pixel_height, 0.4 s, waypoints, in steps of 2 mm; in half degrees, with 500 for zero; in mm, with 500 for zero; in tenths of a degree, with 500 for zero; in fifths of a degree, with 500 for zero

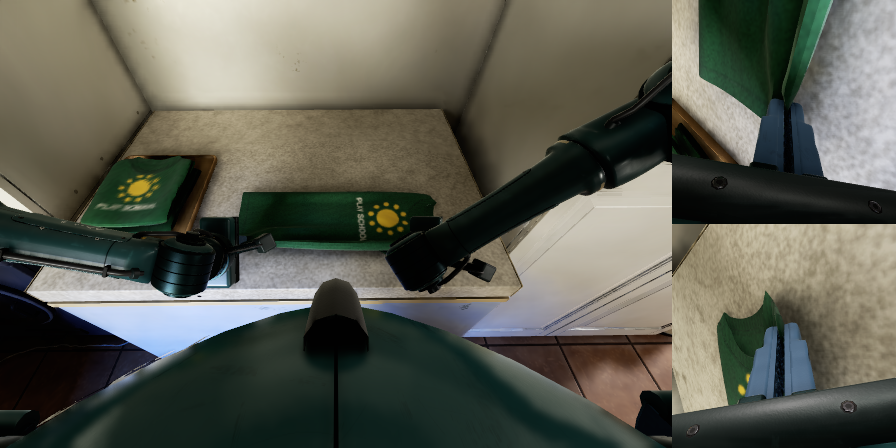R 188 457 309, 41 69 60, -1 66 -75, 4. L -190 460 313, -1 74 67, -1 67 -74, 3. Base. Head 0 52. Camera 1370, 0 79 62, 100 0 0

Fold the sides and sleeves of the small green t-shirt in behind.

R431242457500501500521 L239241455500500500521
